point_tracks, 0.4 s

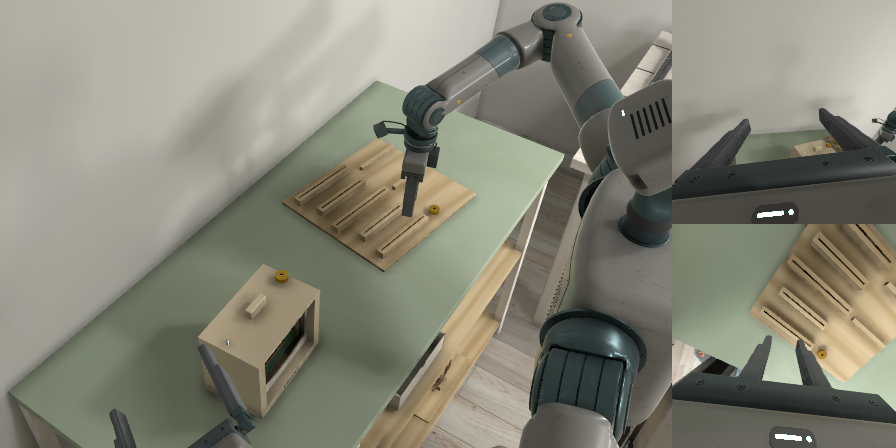R 165 -47 1625, -5 72 69, 23 -67 71, 45. L -224 213 939, -46 -55 70, 81 -59 7, 128. Base. Camera 1223, 4 -72 -70
0: (415.1, 160.4, 1.542)
1: (406.2, 211.5, 1.602)
2: (410.7, 192.8, 1.649)
10: (192.1, 458.3, 0.855)
11: (209.3, 352.6, 0.944)
12: (115.7, 421.4, 0.934)
base: (0.000, 0.000, 0.000)

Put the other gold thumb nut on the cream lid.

0: (438.0, 151.8, 1.626)
1: (433.0, 200.9, 1.686)
2: (428.4, 182.4, 1.732)
10: (192.1, 458.2, 0.855)
11: (209.2, 352.6, 0.945)
12: (115.7, 421.4, 0.934)
